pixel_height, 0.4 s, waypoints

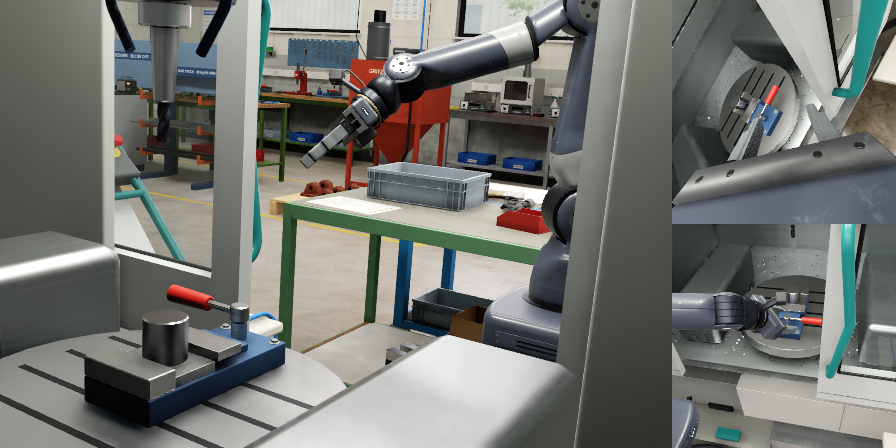R -31 159 1321, -69 63 -34, -20 29 94, 65. Camera 448, 1 20 98, 100 -6 0

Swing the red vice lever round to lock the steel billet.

R260202222489534469500
